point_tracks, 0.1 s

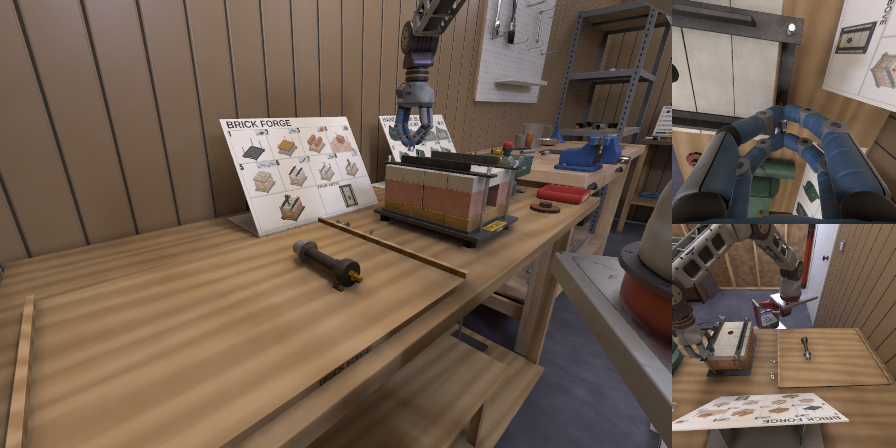R 213 -232 867, 1 94 33, -77 -21 61, 0, tips 18 -7 146, 18 6 146, -18 4 144, -18 -5 144. Base. Camera 1096, -1 -94 -34
0: (414.7, 93.4, 0.826)
1: (414.7, 140.1, 0.860)
2: (408.2, 139.8, 0.873)
3: (0.018, -0.007, 0.146)
4: (0.018, 0.006, 0.146)
5: (-0.018, 0.004, 0.144)
6: (-0.018, -0.005, 0.144)
base: (0.000, 0.000, 0.000)

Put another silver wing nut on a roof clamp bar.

0: (422.1, 93.7, 0.841)
1: (422.1, 139.6, 0.876)
2: (415.2, 139.3, 0.886)
3: (0.018, 0.019, 0.130)
4: (0.018, -0.031, 0.120)
5: (-0.018, -0.028, 0.120)
6: (-0.018, 0.027, 0.122)
